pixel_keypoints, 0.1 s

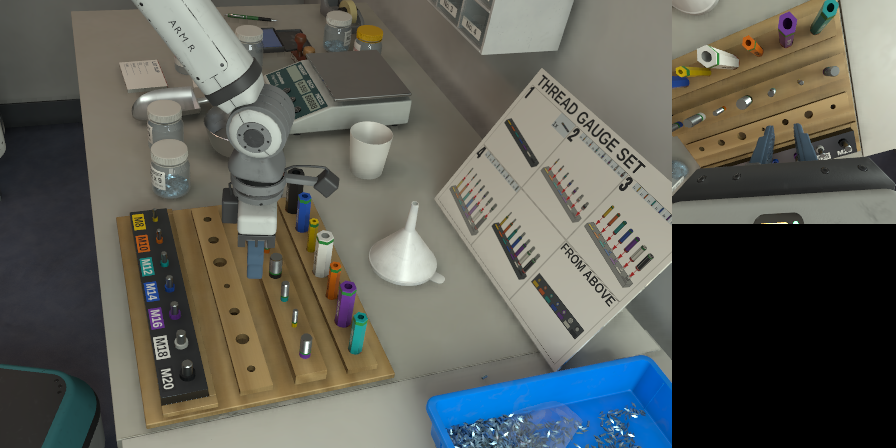R -111 51 966, -11 77 63, 7 64 -77, 27. Base. Camera 782, 10 -77 -63

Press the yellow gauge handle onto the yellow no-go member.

R444422542440508539438540540 B500500500
